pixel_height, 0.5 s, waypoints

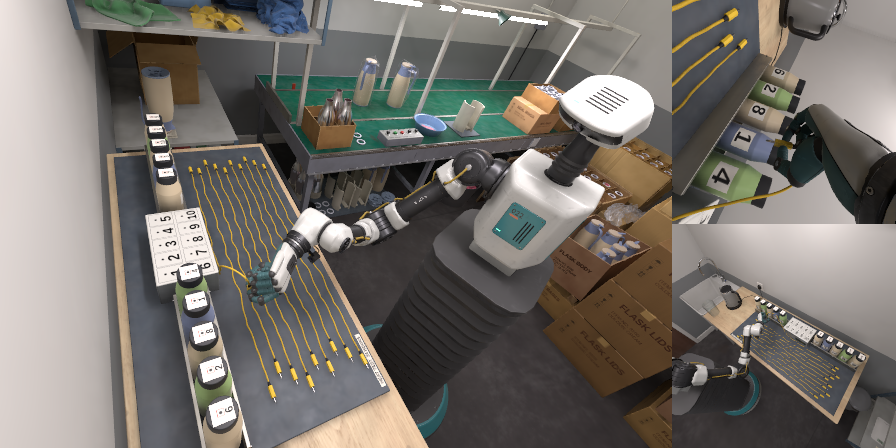R -67 680 451, -88 39 -26, 28 0 -96, 1, tips 18 35 106, 19 57 107, 6 45 62, -10 43 56, -22 42 51. Base. Camera 870, 15 68 71, 98 -21 0

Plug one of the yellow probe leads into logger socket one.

R243288189500500500499t500506497i501494497m500500500r500500500l500500500 B494405495
